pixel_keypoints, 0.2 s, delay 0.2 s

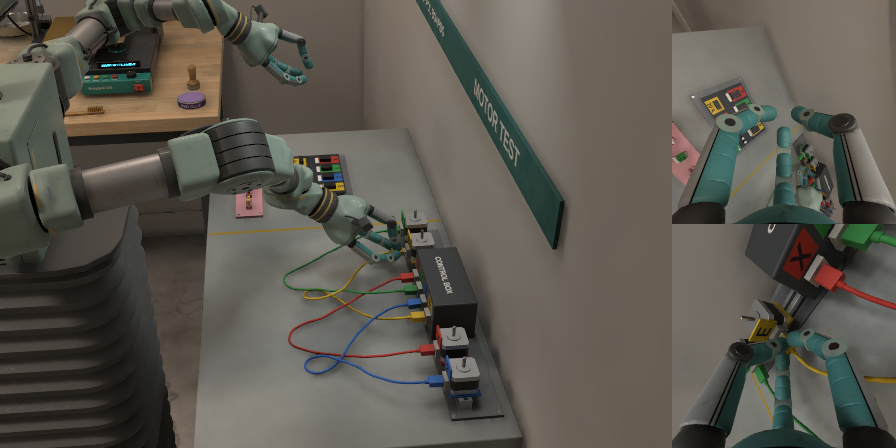R 107 43 1512, 80 46 39, -59 70 39, 4, tips 0 -3 144, 13 5 145, -13 5 145. L -72 -313 1694, 74 41 54, 61 -75 -26, 21, tips 0 18 147, 16 -9 147, -16 -9 146. Base. Camera 914, -1 -84 -55

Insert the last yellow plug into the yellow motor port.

R508486499563526499557536498t500502499i474493484m526493484 L419226500472259500458285501t500501500i500500500m500500501 B500500500
